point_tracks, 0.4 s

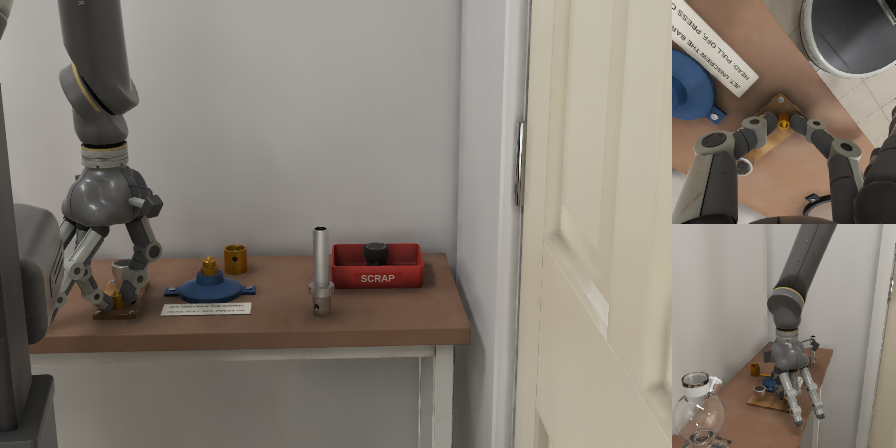R -296 91 1490, 1 95 30, -70 23 -68, 14, tips 0 -20 175, 30 125 157, 0 17 178, -30 125 157. Camera 570, -1 -95 -31
0: (107.9, 205.1, 1.453)
1: (125.0, 287.4, 1.501)
2: (104.0, 294.2, 1.478)
3: (0.000, -0.020, 0.175)
4: (0.030, 0.125, 0.157)
5: (0.000, 0.017, 0.178)
6: (-0.030, 0.125, 0.157)

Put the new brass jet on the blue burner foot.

0: (107.9, 203.8, 1.453)
1: (120.8, 287.6, 1.497)
2: (108.4, 291.5, 1.483)
3: (0.000, -0.009, 0.172)
4: (0.030, 0.120, 0.161)
5: (0.000, -0.002, 0.171)
6: (-0.030, 0.120, 0.161)
